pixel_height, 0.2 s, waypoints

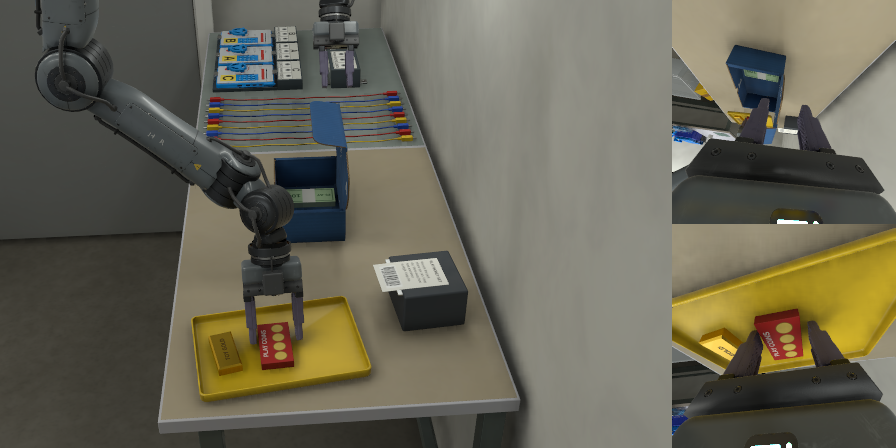R -99 890 1011, 5 93 -36, 99 0 14, 64. L 3 703 1599, 3 84 -54, 100 1 7, 42. Base. Camera 913, 0 56 83, 100 0 0

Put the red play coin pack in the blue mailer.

R275332022500500500498 L336081210 B500500500
